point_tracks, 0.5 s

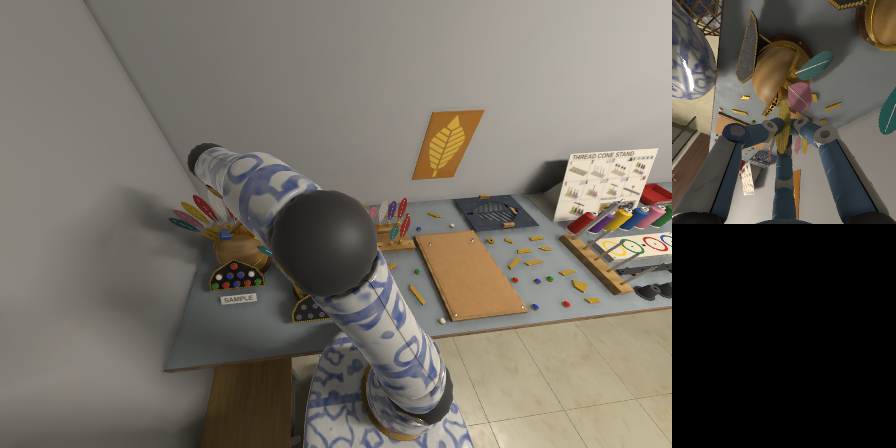R -142 31 601, 35 56 75, -14 -76 63, 0, tips 0 -7 145, 4 4 145, -5 3 145. Base. Camera 1609, 0 -67 -74
0: (254.4, 207.1, 0.511)
1: (282.0, 237.6, 0.595)
2: (282.1, 231.7, 0.608)
3: (0.000, -0.007, 0.145)
4: (0.004, 0.004, 0.145)
5: (-0.005, 0.003, 0.145)
base: (0.000, 0.000, 0.000)

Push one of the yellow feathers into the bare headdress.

0: (257.4, 210.1, 0.520)
1: (284.2, 243.0, 0.597)
2: (284.3, 230.9, 0.623)
3: (0.000, 0.005, 0.137)
4: (-0.010, -0.004, 0.133)
5: (0.009, -0.004, 0.133)
